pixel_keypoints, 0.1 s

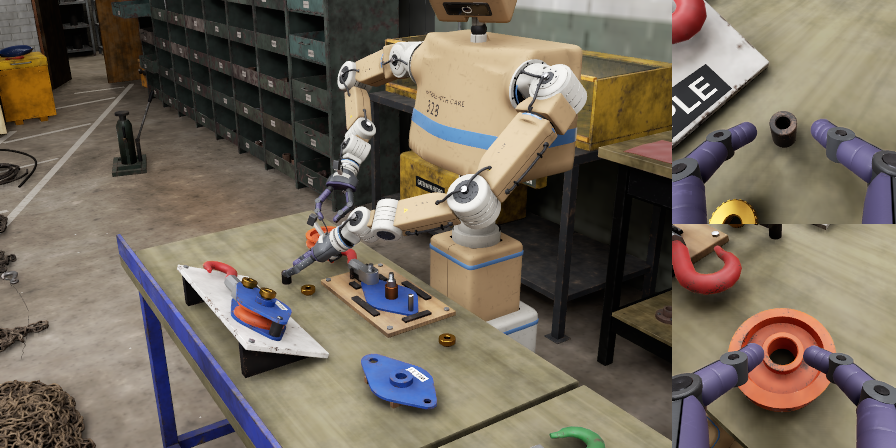R -19 -20 2019, -33 84 -43, -90 -14 42, 30, tips 0 -23 146, 0 23 146. L -106 107 1785, -74 44 51, 36 -37 86, 41, tips 0 29 146, 0 -29 146. Base. Camera 807, -4 -93 -37

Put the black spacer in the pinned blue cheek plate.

R506435500t500500500i500501500 L488540506457565504448578507t500500500i500500500 B500500500
